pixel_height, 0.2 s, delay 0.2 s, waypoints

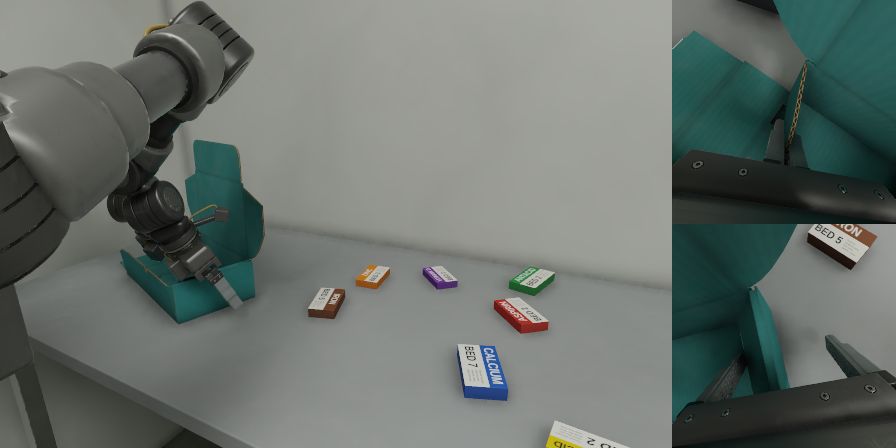R -232 362 768, 36 89 28, 61 0 -79, 110. L -364 385 957, 24 85 46, 89 0 -47, 3. Base. Camera 403, -1 29 96, 100 4 0

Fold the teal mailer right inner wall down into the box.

R222288041500500500463 L185266016500500500502 B500500500
